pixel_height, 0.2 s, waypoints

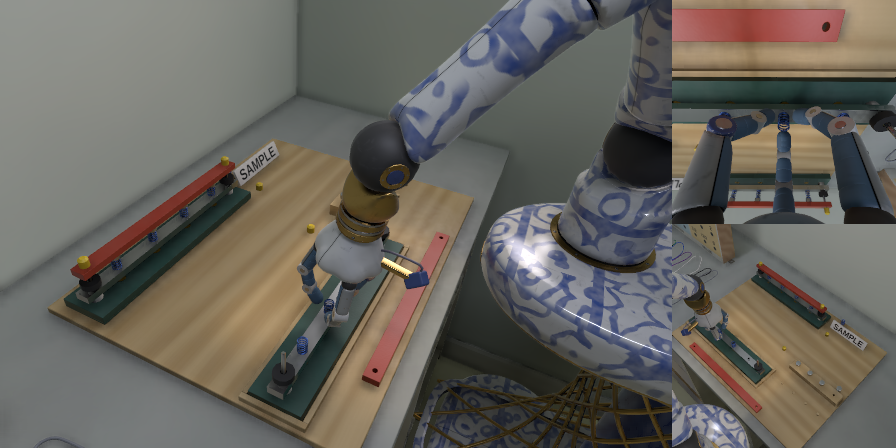R 24 493 465, -17 98 8, -82 -9 -57, 24, tips 0 -20 146, 17 10 147, -17 10 146. Base. Camera 564, 4 61 79, 100 -6 0

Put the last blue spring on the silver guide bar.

R330295083500500500501t500500500i500500499m499501501 B500500500
